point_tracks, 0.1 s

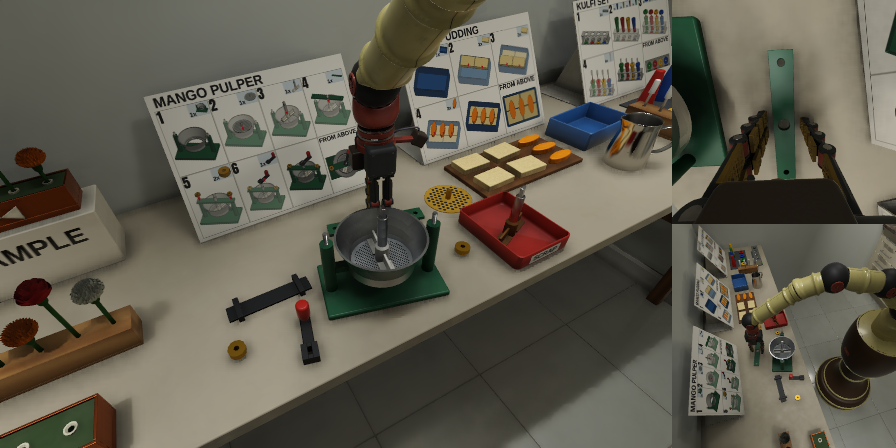R 81 -19 751, 7 75 66, -20 -64 74, 48. Base. Camera 506, -7 -75 -65
0: (374.3, 165.0, 0.671)
1: (378.8, 224.7, 0.725)
2: (369.6, 204.3, 0.776)
base: (0.000, 0.000, 0.000)

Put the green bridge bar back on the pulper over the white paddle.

0: (374.4, 165.2, 0.672)
1: (377.2, 221.0, 0.735)
2: (371.2, 207.8, 0.768)
